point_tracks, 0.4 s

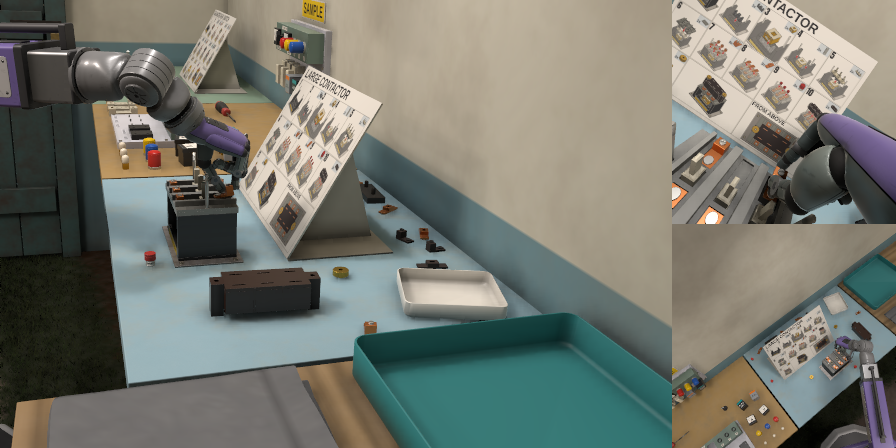R -182 -66 1230, -2 86 51, 93 -16 32, 0, tips 16 39 122, 16 62 122, 7 33 73, -8 29 66, -17 31 58. Base. Camera 479, 5 -94 -34
0: (221.6, 115.7, 1.169)
1: (219.5, 184.2, 1.227)
2: (231.4, 182.5, 1.234)
3: (0.016, 0.039, 0.122)
4: (0.016, 0.062, 0.122)
5: (0.007, 0.033, 0.073)
6: (-0.008, 0.029, 0.066)
7: (-0.017, 0.031, 0.058)
base: (0.000, 0.000, 0.000)

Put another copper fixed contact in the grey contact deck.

0: (220.4, 120.0, 1.171)
1: (219.2, 188.2, 1.229)
2: (231.1, 186.3, 1.235)
3: (0.017, 0.046, 0.120)
4: (0.017, 0.057, 0.121)
6: (-0.009, 0.029, 0.064)
7: (-0.016, 0.031, 0.059)
